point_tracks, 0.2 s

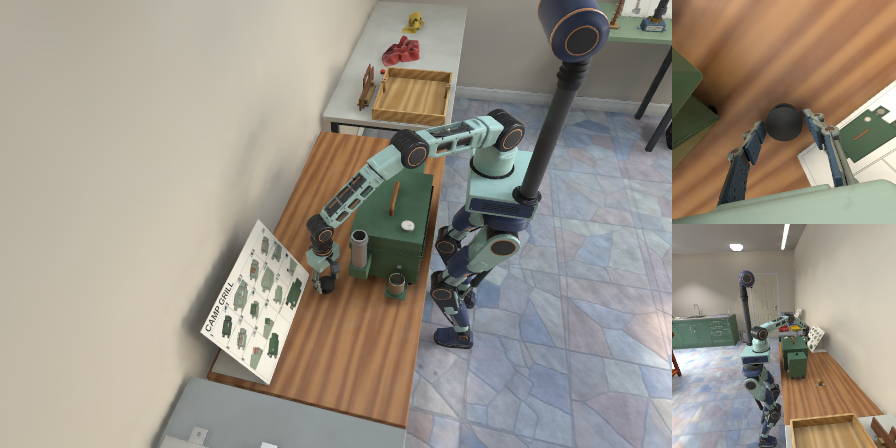R -34 200 1539, 5 66 75, -69 56 -46, 67. Base. Camera 1304, -5 -68 -74
0: (322.8, 259.5, 1.449)
1: (333.9, 272.6, 1.559)
2: (316.4, 288.2, 1.519)
base: (0.000, 0.000, 0.000)

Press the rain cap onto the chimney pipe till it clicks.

0: (322.9, 259.5, 1.449)
1: (330.7, 275.5, 1.551)
2: (319.9, 285.1, 1.527)
